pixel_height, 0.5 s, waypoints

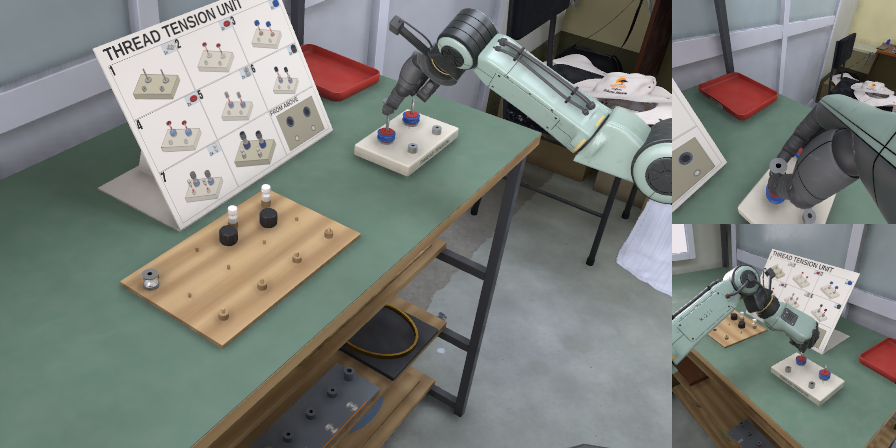R 137 614 1215, -46 87 16, 32 0 95, 5, tips 20 39 148, 21 73 150, 9 54 76, -13 51 68. Camera 721, 3 59 81, 100 -6 0

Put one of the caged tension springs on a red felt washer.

R392107096500500500495t500506499i501492498m500500500r500500501
